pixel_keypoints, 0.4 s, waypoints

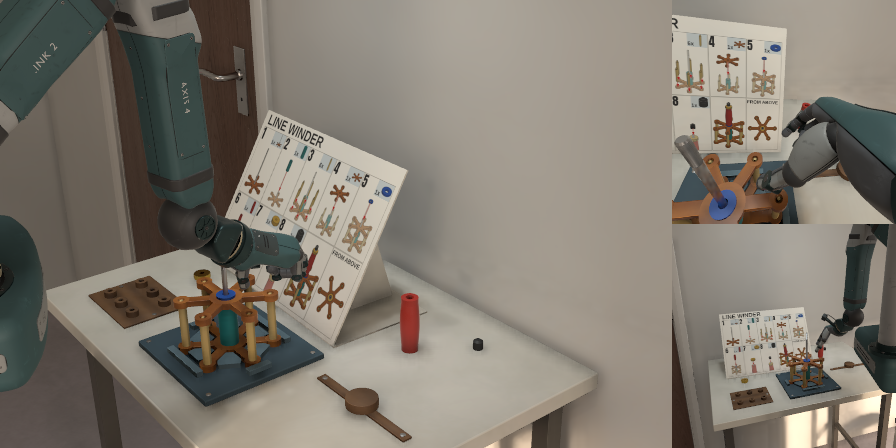R -93 81 1411, -6 54 84, 98 -12 14, 44, tips 15 4 125, 15 83 125, 6 44 74. Camera 1538, -3 -92 -40

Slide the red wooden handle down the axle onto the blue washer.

R500520482484578490522576482t500505499i500491500m500500498
